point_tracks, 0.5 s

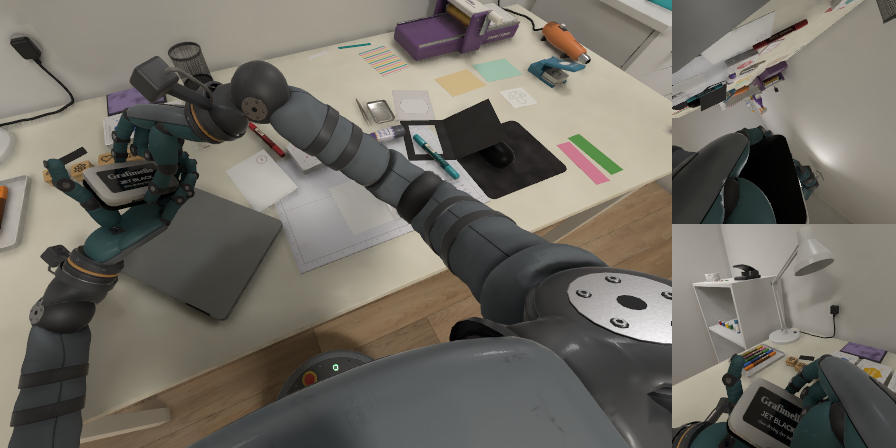R -275 -64 383, -56 74 37, -74 -65 17, 38, tips 16 10 124, 14 81 125, 7 45 63, -10 43 56, -22 41 51. L -278 -86 368, 17 -87 -47, -62 28 -74, 96, tips 18 21 117, 23 -120 115, 4 -117 118, -13 -120 113, -28 -111 98. Camera 497, 0 -50 -87
0: (163.9, 97.0, 0.338)
1: (148.1, 189.5, 0.378)
2: (122.1, 163.5, 0.387)
3: (0.016, 0.010, 0.124)
4: (0.014, 0.081, 0.125)
5: (0.007, 0.045, 0.063)
6: (-0.010, 0.043, 0.056)
7: (-0.022, 0.041, 0.051)
10: (138.5, 235.1, 0.424)
11: (65.8, 163.2, 0.325)
12: (170.5, 154.0, 0.410)
13: (0.018, 0.021, 0.117)
14: (0.023, -0.120, 0.115)
15: (0.004, -0.117, 0.118)
16: (-0.013, -0.120, 0.113)
17: (-0.028, -0.111, 0.098)

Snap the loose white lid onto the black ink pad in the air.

0: (163.8, 96.8, 0.338)
1: (144.7, 186.0, 0.379)
2: (125.4, 166.6, 0.386)
3: (0.018, 0.053, 0.113)
4: (0.019, 0.041, 0.113)
10: (138.3, 235.1, 0.423)
11: (65.3, 163.1, 0.324)
12: (170.2, 153.9, 0.410)
13: (0.016, 0.017, 0.119)
14: (0.020, -0.115, 0.118)
17: (-0.028, -0.110, 0.098)
